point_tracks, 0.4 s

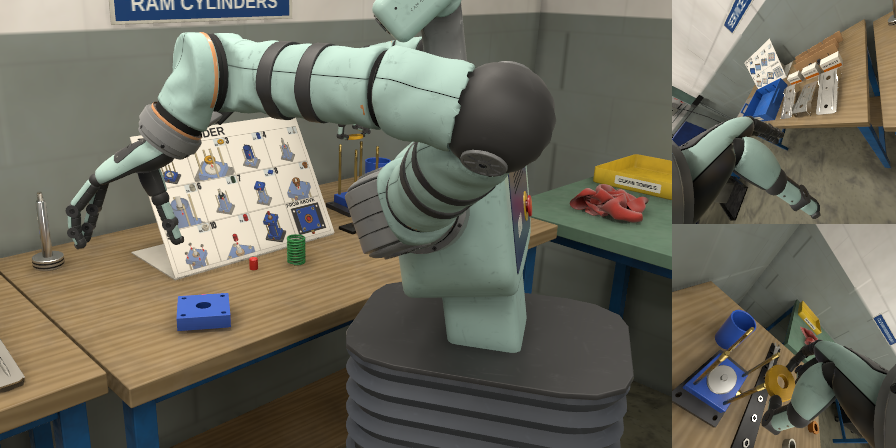R 48 -209 1757, 6 95 32, 88 -20 44, 23, tips 13 15 91, 14 63 91, 5 38 52. L -223 13 767, -1 94 33, 100 0 3, 81, tips 13 10 103, 18 -89 104, 3 -90 105. Base. Camera 576, 1 -94 -33
0: (351.9, 89.6, 1.720)
1: (346.8, 139.7, 1.748)
2: (361.9, 137.2, 1.767)
3: (0.013, 0.015, 0.091)
4: (0.014, 0.063, 0.091)
5: (0.005, 0.038, 0.052)
10: (119.2, 124.7, 0.727)
11: (175.6, 234.9, 0.768)
12: (81.6, 234.5, 0.765)
13: (0.013, 0.010, 0.103)
14: (0.018, -0.089, 0.104)
15: (0.003, -0.090, 0.105)
base: (0.000, 0.000, 0.000)

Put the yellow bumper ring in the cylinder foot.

0: (356.2, 90.3, 1.769)
1: (353.8, 138.4, 1.803)
2: (363.6, 136.7, 1.814)
3: (0.013, 0.019, 0.090)
4: (0.014, 0.059, 0.090)
5: (0.005, 0.037, 0.053)
10: (118.9, 124.8, 0.727)
11: (175.4, 234.9, 0.768)
12: (81.4, 234.6, 0.765)
